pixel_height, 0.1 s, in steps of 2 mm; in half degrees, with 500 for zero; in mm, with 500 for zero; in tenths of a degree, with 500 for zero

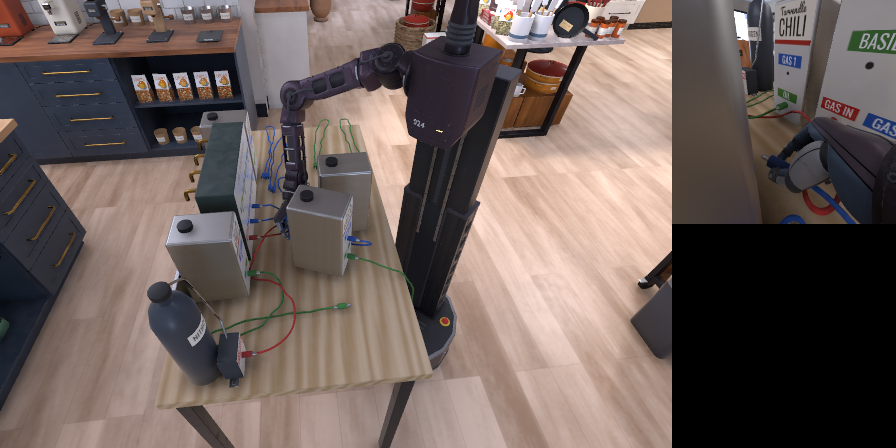R -155 904 836, 32 80 -51, -83 -2 -56, 4, tips 14 28 104, 13 51 106, 5 38 53, -8 36 47, -18 35 43. Base. Camera 1830, 0 71 70, 100 0 0

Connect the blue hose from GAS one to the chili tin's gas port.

R288230471502500495496t501515495i502484494m500500500r500500500l501499501 B500500500
